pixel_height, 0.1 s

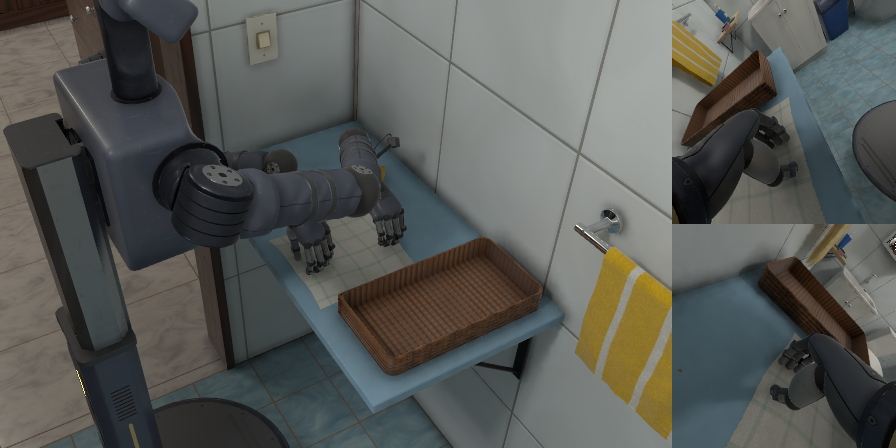R 119 1130 1300, 0 100 0, 62 0 -78, 34, tips 15 23 124, 21 71 125, 4 71 125, -12 71 121, -27 74 109. L -68 1131 1200, -1 100 0, -60 0 80, 34, tips 15 -22 124, 21 -71 125, 4 -72 125, -12 -72 121, -28 -74 109. Base. Camera 1152, 0 65 76, 100 0 0

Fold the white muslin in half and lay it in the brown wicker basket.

R386234014500500500501t500500500m500500500l500500500 L304264013500500500501t499501500i500500500m500500500r500500500l501501501 B500500500
